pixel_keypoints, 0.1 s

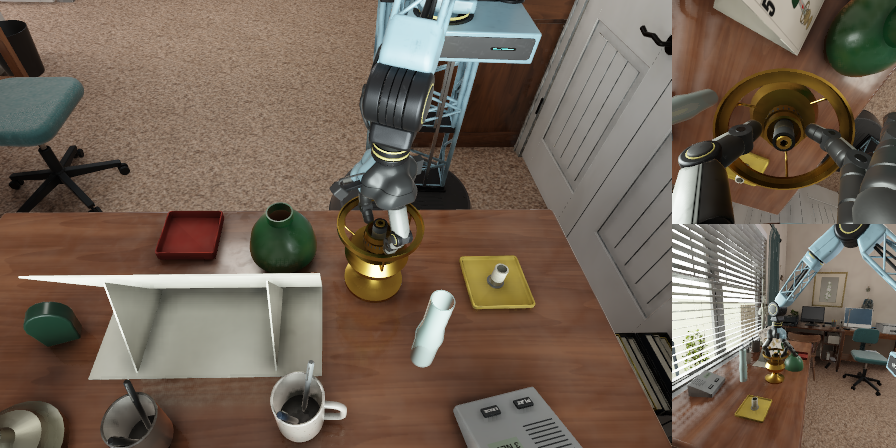R 81 10 784, -2 67 74, -42 -68 60, 58, tips 0 -42 176, 30 124 157, 0 40 178, -30 123 159. Camera 754, 1 -66 -75

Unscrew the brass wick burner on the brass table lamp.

R549435500551525504533487497t500506500i500500500m500494500r500502498
